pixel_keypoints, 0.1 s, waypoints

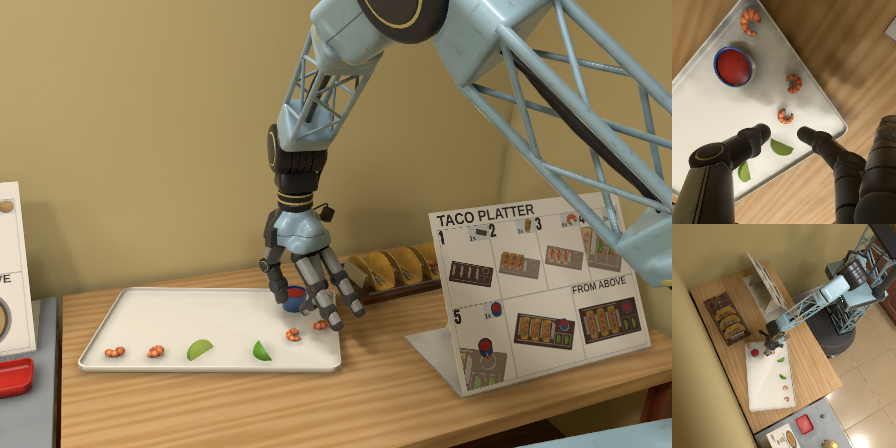R -76 133 1062, -4 93 37, 76 26 -59, 35, tips 0 -30 176, 30 123 159, 0 28 178, -30 124 157. Camera 1461, 4 -93 -37

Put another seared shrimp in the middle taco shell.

R458518501449603499468617502t500500500i500502498m500500500r500500500
